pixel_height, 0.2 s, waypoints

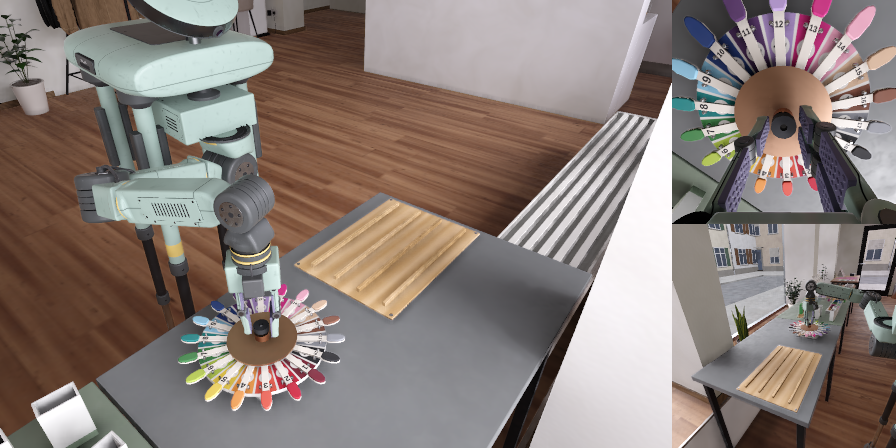R -137 604 596, 0 100 0, 99 0 12, 34. Base. Camera 690, 0 55 83, 100 1 0

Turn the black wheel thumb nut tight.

R260321086500415500500 B500500500
